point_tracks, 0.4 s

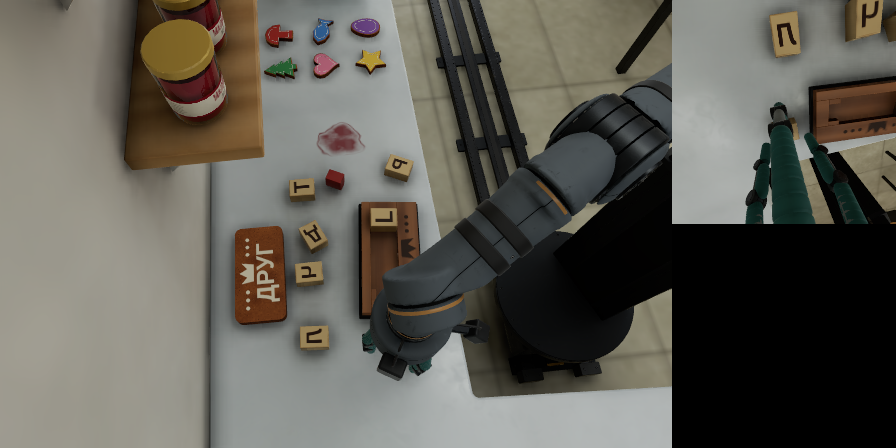R 98 193 771, 2 40 91, -58 -74 34, 69. Base. Camera 839, -2 -41 -91
0: (404.6, 328.6, 0.662)
1: (414.1, 367.3, 0.756)
2: (379.4, 321.4, 0.787)
base: (0.000, 0.000, 0.000)

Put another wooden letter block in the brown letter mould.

0: (403.6, 329.3, 0.666)
1: (413.2, 367.8, 0.761)
2: (378.6, 322.2, 0.791)
